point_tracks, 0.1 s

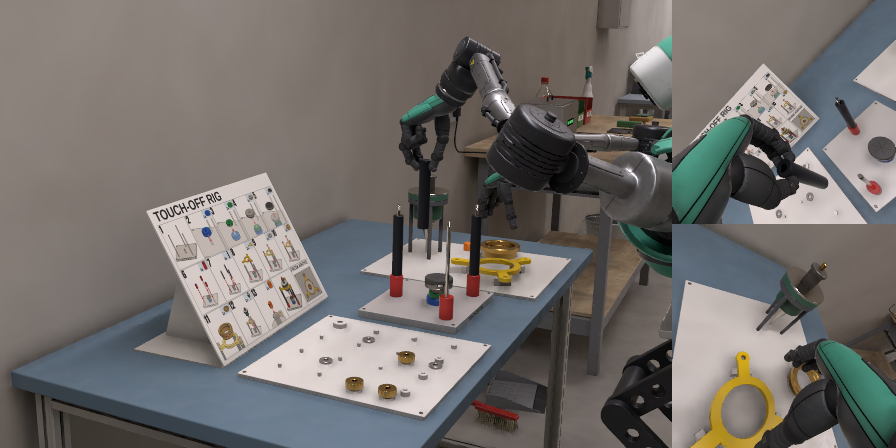R 370 -12 1958, 0 97 24, -47 -21 86, 96, tips 15 -12 123, 21 106 124, 4 106 125, -13 107 122, -28 104 102. L 166 -112 1572, -1 97 23, 79 15 -59, 14, tips 15 -32 125, 24 -62 125, 6 -61 125, -10 -42 56, -22 -41 51. Base. Camera 587, 1 -97 -24
0: (498.3, 166.4, 1.930)
1: (512.1, 223.2, 1.909)
2: (480.3, 212.7, 2.008)
3: (0.015, -0.012, 0.123)
4: (0.021, 0.106, 0.124)
5: (0.004, 0.106, 0.125)
6: (-0.013, 0.107, 0.122)
7: (-0.028, 0.104, 0.102)
10: (426.7, 96.8, 1.545)
11: (432.6, 163.2, 1.562)
12: (416.9, 161.3, 1.582)
13: (0.015, -0.032, 0.125)
14: (0.024, -0.062, 0.125)
15: (0.006, -0.061, 0.125)
16: (-0.010, -0.042, 0.056)
17: (-0.022, -0.041, 0.051)
base: (0.000, 0.000, 0.000)

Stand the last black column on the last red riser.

0: (498.6, 166.2, 1.930)
1: (512.3, 223.1, 1.909)
2: (480.5, 212.6, 2.008)
10: (445.1, 82.3, 1.566)
11: (447.8, 147.6, 1.587)
12: (438.4, 146.7, 1.599)
13: (0.016, -0.049, 0.119)
14: (0.022, -0.053, 0.122)
15: (0.006, -0.053, 0.122)
17: (-0.021, -0.041, 0.051)
